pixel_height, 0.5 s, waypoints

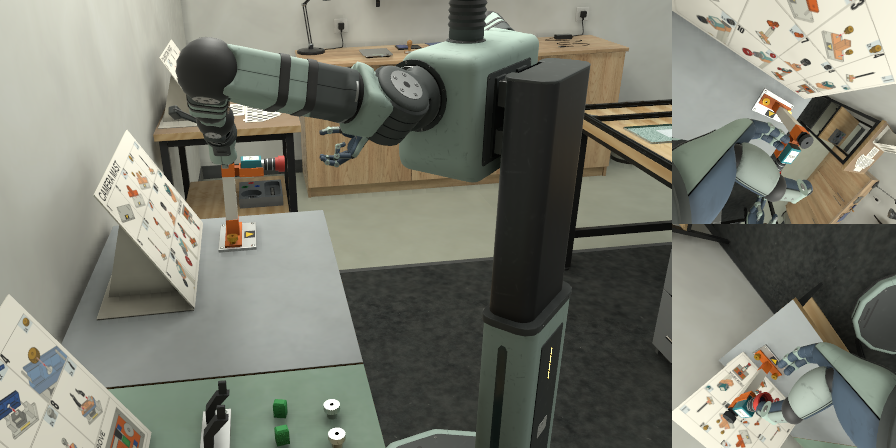R -44 505 1558, -99 -2 -14, -2 100 -1, 50, tips 13 8 105, 20 71 105, 5 71 105, -8 34 55. L -258 426 1372, -5 -1 100, 4 -100 -1, 54, tips 12 -6 104, 20 -73 105, 5 -73 105, -8 -34 56. Base. Camera 710, -1 42 91, 100 3 0

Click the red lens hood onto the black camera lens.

R323144205500500501501t500499500i500500500m500500500r500500499 L214131304500501499501t500501501i500499500m500499500r500500500 B500500500
